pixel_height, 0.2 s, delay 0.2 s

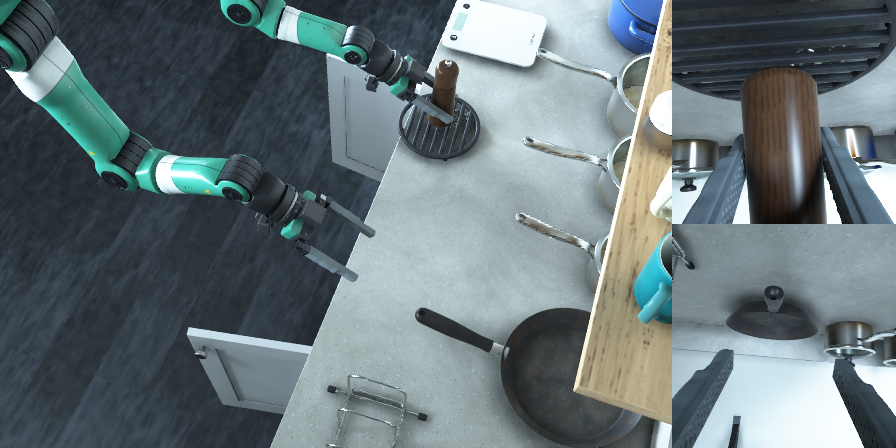R 7 1161 622, 79 54 -30, 35 0 94, 80. L 204 1278 1034, 80 56 -21, 26 0 97, 51. Base. Camera 1358, -2 86 51, 100 3 0

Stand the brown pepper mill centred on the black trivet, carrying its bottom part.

R358252197 L447111062500500500490 B500500500
